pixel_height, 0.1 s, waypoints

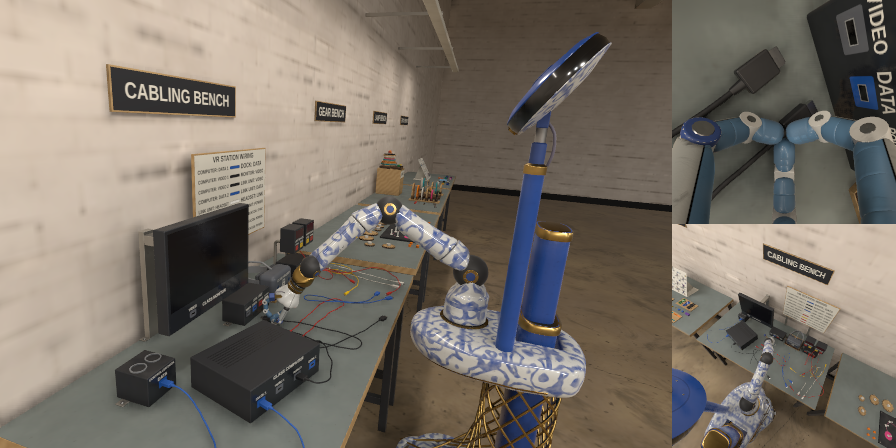R -192 695 1333, -54 84 9, -28 -28 92, 5, tips 0 -9 133, 10 6 133, -9 6 134. Base. Camera 702, 1 24 97, 100 -6 0

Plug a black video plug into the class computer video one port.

R270312028500500500495t500503497i494496496m505497495 B500500499
